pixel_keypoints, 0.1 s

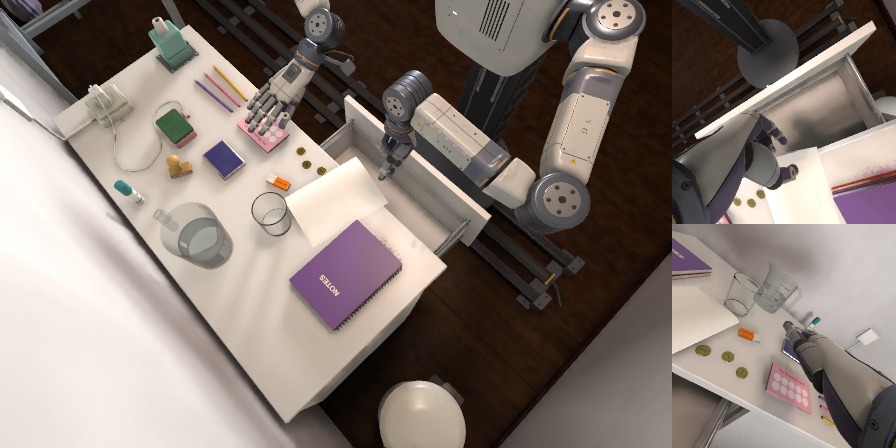R -114 -259 1009, -12 51 85, -73 53 -43, 28, tips 56 104 74, 27 140 101, 5 154 102, -17 145 97, -40 122 85. L 120 -120 955, -40 74 54, -49 32 -81, 21, tips 15 -22 124, 15 -72 125, 7 -43 74, -10 -40 66, -21 -39 59. Base. Camera 1714, -7 -35 -93

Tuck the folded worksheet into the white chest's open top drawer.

R454283500459337499446347502t500500500i500503496m500500500r500500500 L574355525541419519548417514t500500500i500500500m500500500r500499499l500500500
